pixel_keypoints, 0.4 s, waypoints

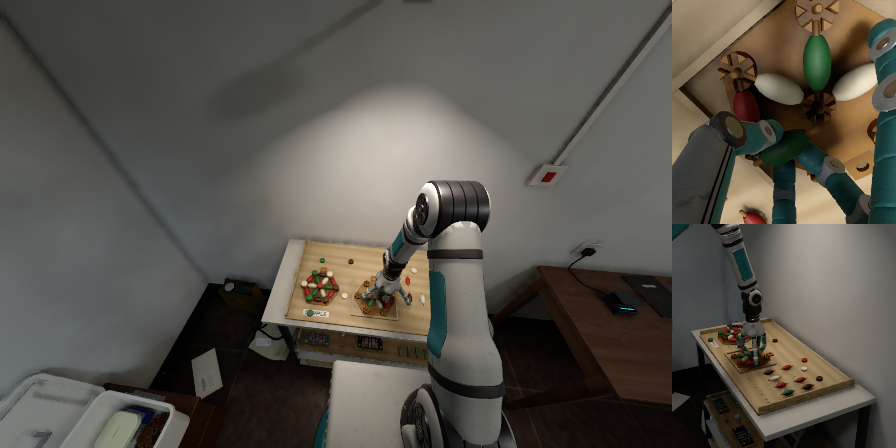R 206 298 955, 0 71 71, 11 -70 70, 18, tips 0 -15 146, 91 -29 145, 10 14 146, -10 14 146, -97 -32 142. Base. Camera 954, 0 -70 -71

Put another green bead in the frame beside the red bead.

R552582507547608512547600501t500511494i500500500m496493495r505491495l500500500
